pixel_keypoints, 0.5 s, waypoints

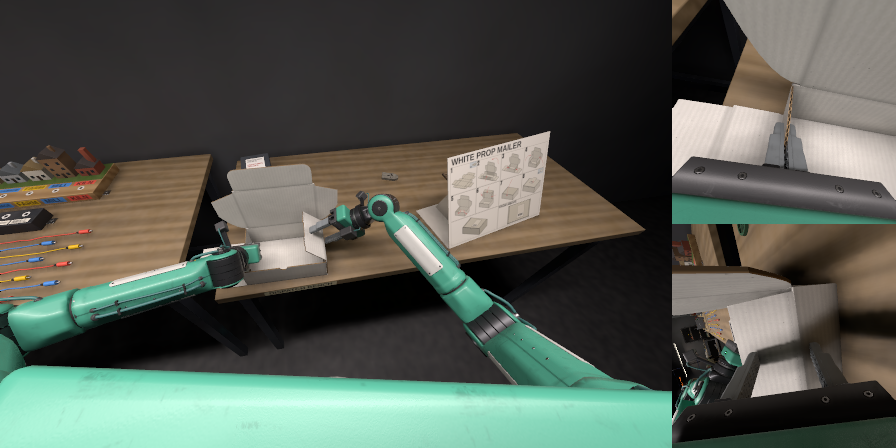R -44 32 710, -82 36 45, 58 45 68, 63. L -282 73 752, -12 -15 98, 99 -13 10, 2. Base. Camera 661, 0 -65 -76

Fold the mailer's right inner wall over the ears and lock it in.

R488491454469519552492519498 L401549505413533503409533505 B500500500
